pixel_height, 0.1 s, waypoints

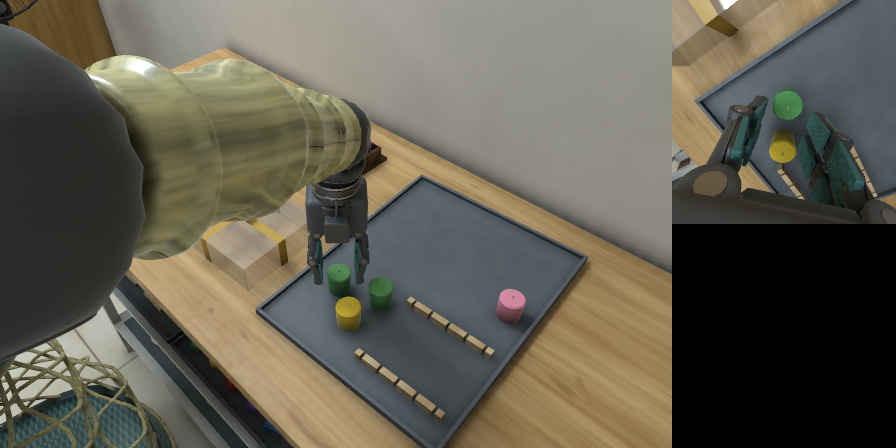R -13 591 528, -1 100 0, 100 1 0, 47. Base. Camera 675, -2 69 72, 100 3 0

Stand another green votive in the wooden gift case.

R339274062 B501500500
